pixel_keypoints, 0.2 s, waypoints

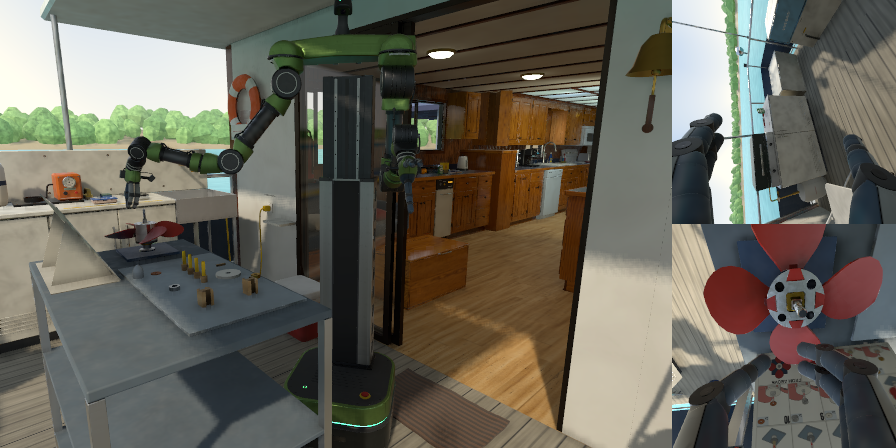R -833 -80 1644, -12 99 6, 67 12 -74, 28, tips 0 -23 146, 12 22 146, -12 22 147. L 224 -109 1183, -1 54 -84, 0 84 54, 126, tips 0 75 145, 12 -74 147, -12 -74 147. Base. Camera 456, 0 -98 -20

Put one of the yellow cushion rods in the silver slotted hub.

R309420490304464493308466487t500500500i500500500m500499499 L570417500573475500578409500i500500500m500500500 B500500500
